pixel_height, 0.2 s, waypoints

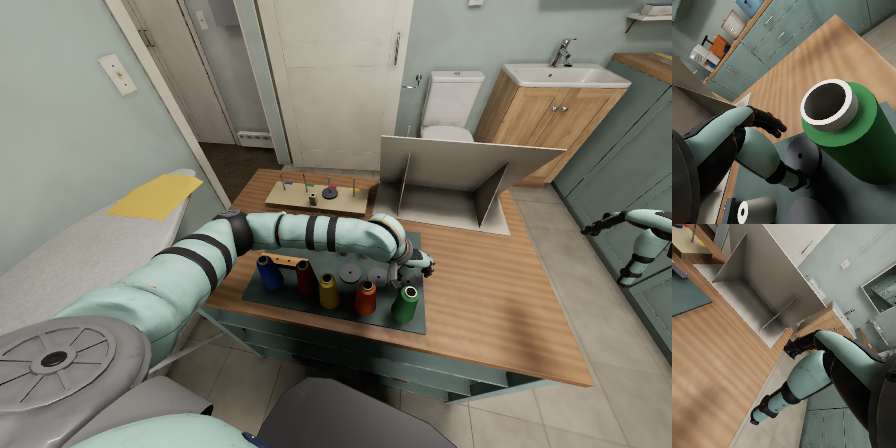R 424 326 207, 0 100 0, 21 0 98, 81, tips 13 -10 103, 18 89 104, 3 90 105. L 163 513 275, -1 100 0, -97 -1 -25, 66, tips 12 0 104, 17 -79 105, 4 -79 105. Base. Camera 558, -4 74 67, 100 5 0

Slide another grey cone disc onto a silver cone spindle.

R605252233500500500500t500500500 L410277040500501499501t500500500i500500500m500500500 B500500500
